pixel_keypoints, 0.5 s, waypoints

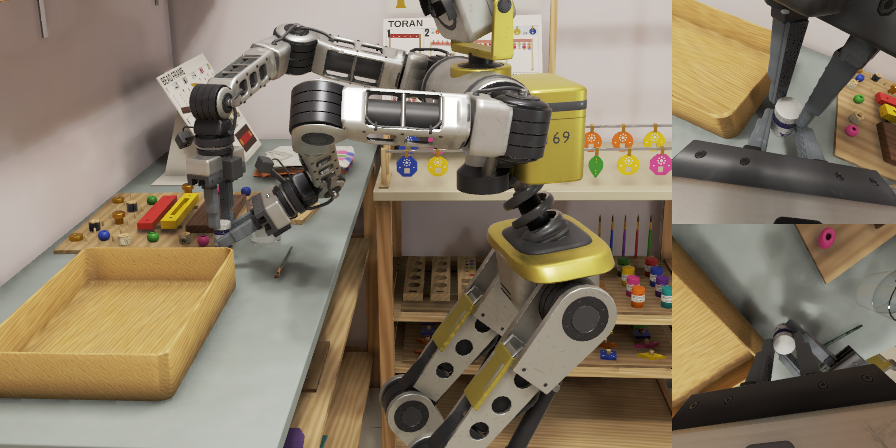R -205 -10 1644, 4 95 31, 48 -29 83, 29. L -199 25 1654, -85 52 4, -14 -30 94, 31. Base. Camera 591, -4 -95 -31

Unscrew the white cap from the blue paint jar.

R379392500387492507383488493 L445467500388514497389524503 B500500500
